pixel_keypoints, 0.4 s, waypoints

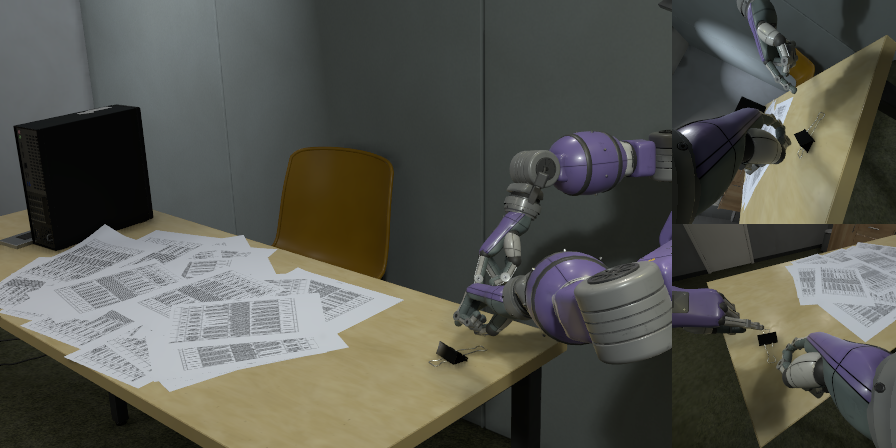R 312 116 1558, 30 93 -20, -93 33 14, 0, tips 33 78 94, 29 110 121, 6 40 64, -10 38 58. L 208 191 1428, -48 80 38, 24 53 -81, 0, tips 33 -78 94, 29 -110 121, 5 -40 64, -10 -37 59. Camera 691, -5 -95 -31

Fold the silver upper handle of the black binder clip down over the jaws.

R661493519688584519678590519t500499500i500501500m500500500r500500500 L661553547633653527625646527t500500501i500500500m500500500r500500500
